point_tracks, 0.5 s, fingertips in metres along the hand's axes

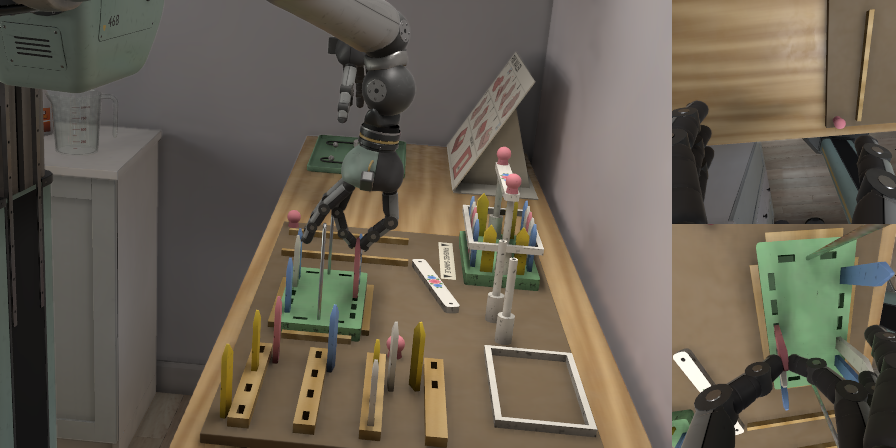R 36 23 1500, -17 93 32, -98 -19 2, 1, tips 0 -9 144, 23 77 145, 0 9 146, -23 78 145. L 31 -228 1938, -6 94 32, -24 30 -92, 126, tips 0 76 145, 23 -74 147, 0 -74 147, -23 -74 147. Base. Camera 631, 7 -95 -32
0: (373.2, 162.7, 1.461)
1: (365.3, 239.3, 1.500)
2: (351.9, 236.8, 1.500)
3 thumb: (0.000, -0.009, 0.144)
4 index: (0.023, 0.077, 0.145)
5 middle: (0.000, 0.009, 0.146)
6 ring: (-0.023, 0.078, 0.145)
10: (355.1, 44.6, 1.899)
11: (342.1, 113.5, 1.871)
12: (359.2, 99.2, 2.006)
13 thumb: (0.000, 0.076, 0.145)
14 index: (0.023, -0.074, 0.147)
15 middle: (0.000, -0.074, 0.147)
16 ring: (-0.023, -0.074, 0.147)
base: (0.000, 0.000, 0.000)

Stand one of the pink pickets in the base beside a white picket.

0: (373.0, 167.8, 1.463)
1: (365.2, 244.2, 1.502)
2: (351.9, 241.7, 1.502)
3 thumb: (0.000, 0.003, 0.138)
4 index: (0.023, 0.078, 0.145)
5 middle: (0.000, -0.011, 0.136)
6 ring: (-0.023, 0.078, 0.146)
10: (355.0, 44.5, 1.899)
11: (342.0, 113.5, 1.871)
12: (359.1, 99.1, 2.005)
